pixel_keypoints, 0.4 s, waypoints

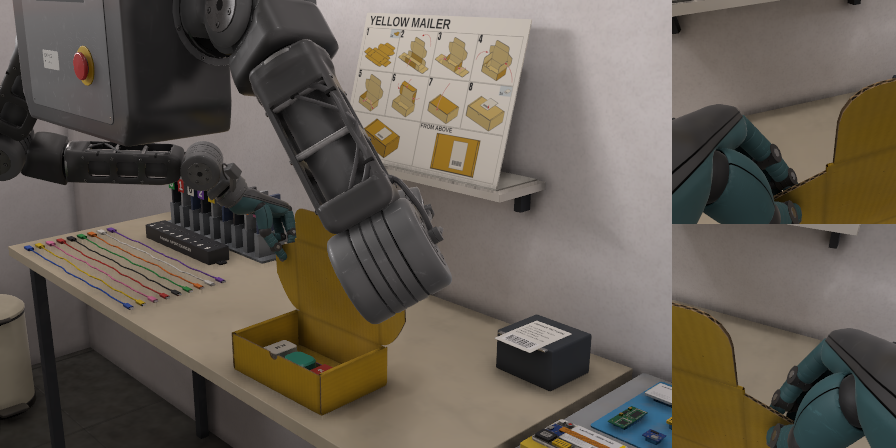R 93 107 1373, -31 76 57, 72 -20 66, 0, tips 15 39 124, 23 54 125, 6 53 125, -10 40 66. L -93 53 1569, 32 94 -5, -72 21 -66, 0, tips 15 -38 124, 23 -51 125, 6 -52 125, -10 -40 64. Base. Camera 1440, -1 -96 -29

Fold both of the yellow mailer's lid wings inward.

R578517496550600500559597499t503526488i497486494m499486493r500500496 L425453496444544498452540499t503475488i497513494m499513493r500500495 B500500500
